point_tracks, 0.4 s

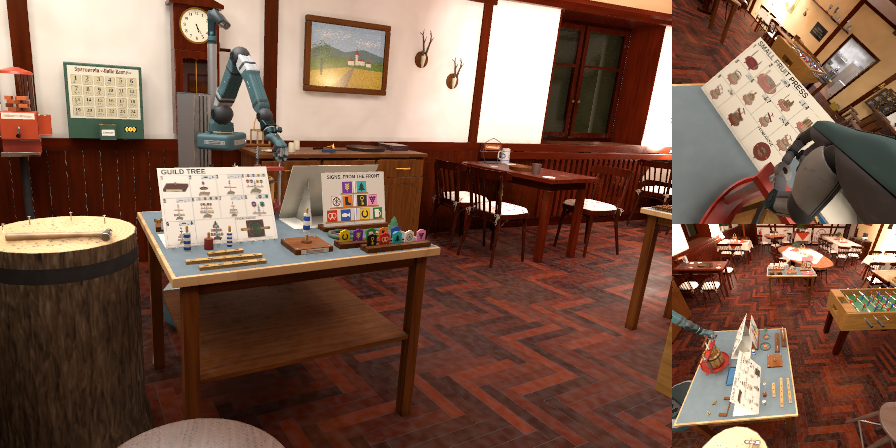R -264 -288 2291, -6 97 25, 66 22 -72, 9, tips 18 30 107, 18 63 108, 6 45 63. Base. Camera 1311, 5 -97 -25
0: (279.5, 136.0, 2.261)
1: (277.0, 161.3, 2.302)
2: (280.5, 162.2, 2.281)
3: (0.018, 0.030, 0.107)
4: (0.018, 0.063, 0.108)
5: (0.006, 0.045, 0.063)
base: (0.000, 0.000, 0.000)

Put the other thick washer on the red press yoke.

0: (279.2, 136.1, 2.262)
1: (277.3, 161.6, 2.299)
2: (279.8, 162.1, 2.285)
3: (0.017, 0.034, 0.104)
4: (0.019, 0.055, 0.105)
